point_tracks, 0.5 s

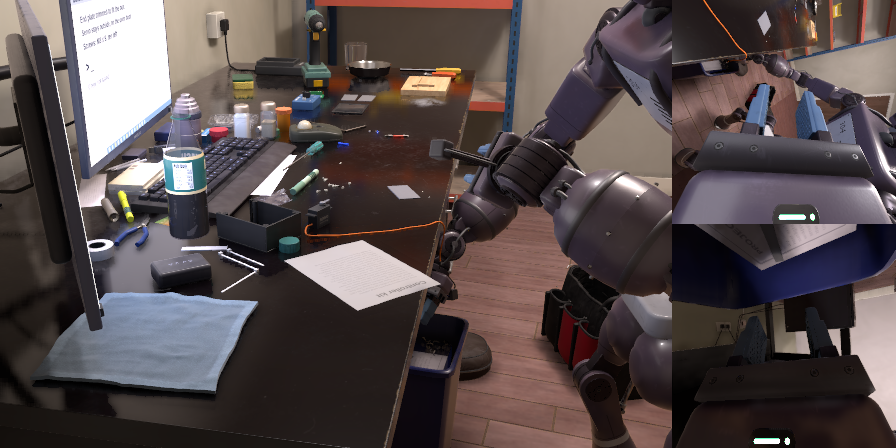R 171 198 1726, -47 86 -21, 77 28 -57, 50. L 220 -81 1139, -15 -10 98, 45 -89 -2, 35. Camera 1247, 0 -93 -37
0: (435.4, 265.2, 1.752)
1: (398.9, 306.5, 1.746)
2: (424.8, 317.3, 1.707)
10: (515.2, 170.5, 1.021)
11: (492.5, 151.0, 1.139)
12: (475.4, 184.6, 1.140)

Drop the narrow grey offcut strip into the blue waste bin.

0: (445.4, 261.0, 1.725)
1: (401.2, 300.9, 1.724)
2: (447.4, 318.3, 1.670)
